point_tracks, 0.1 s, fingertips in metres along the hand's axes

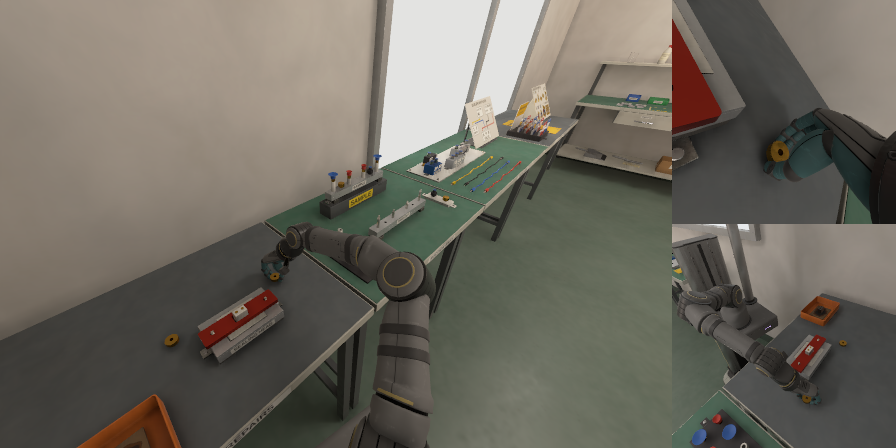R -191 164 828, 0 82 57, -90 -25 36, 26, tips 13 18 105, 18 57 105, 4 57 105. Base. Camera 626, 0 -82 -58
0: (268.1, 246.1, 0.759)
1: (279.8, 278.1, 0.819)
2: (267.6, 273.4, 0.836)
3 thumb: (0.013, 0.018, 0.105)
4 index: (0.018, 0.057, 0.105)
5 middle: (0.004, 0.057, 0.105)
base: (0.000, 0.000, 0.000)

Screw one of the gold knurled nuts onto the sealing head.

0: (268.1, 246.0, 0.759)
1: (279.4, 278.0, 0.820)
2: (268.0, 273.5, 0.835)
3 thumb: (0.012, 0.018, 0.105)
4 index: (0.018, 0.056, 0.105)
5 middle: (0.004, 0.053, 0.105)
